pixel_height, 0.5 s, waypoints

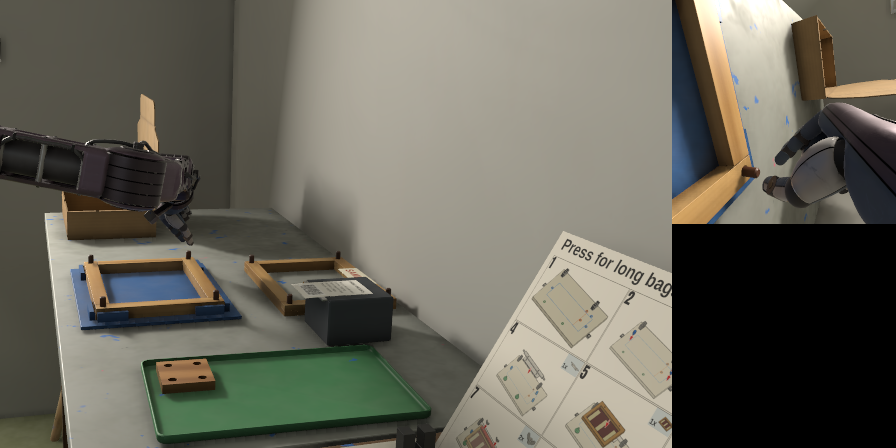R -280 405 1615, 40 84 36, -65 -1 76, 7, tips 12 25 105, 13 52 105, 6 38 53, -8 35 48, -19 35 43. Base. Camera 474, 1 22 98, 100 -5 0

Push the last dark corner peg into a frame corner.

R164211129500500500501t500500500i500502500m499499508r500498508l501498507 B500500500
